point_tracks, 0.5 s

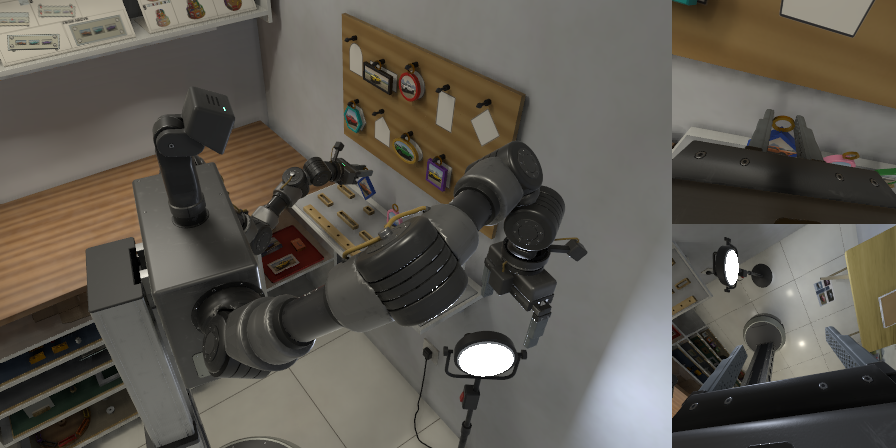R 290 151 891, 3 77 64, 37 58 -72, 110. L 103 -185 1830, 79 -8 61, 56 51 -65, 29. Base. Camera 1209, -3 -77 -63
0: (521.4, 261.2, 0.815)
1: (485.0, 287.1, 0.938)
2: (532.1, 341.6, 0.844)
10: (337.6, 170.1, 1.756)
11: (369.0, 172.6, 1.814)
12: (360.6, 166.3, 1.846)
base: (0.000, 0.000, 0.000)

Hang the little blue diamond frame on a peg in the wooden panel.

0: (521.4, 261.4, 0.815)
1: (485.0, 287.2, 0.938)
2: (532.1, 341.8, 0.844)
10: (338.3, 152.6, 1.640)
11: (369.3, 153.8, 1.707)
12: (365.6, 151.2, 1.720)
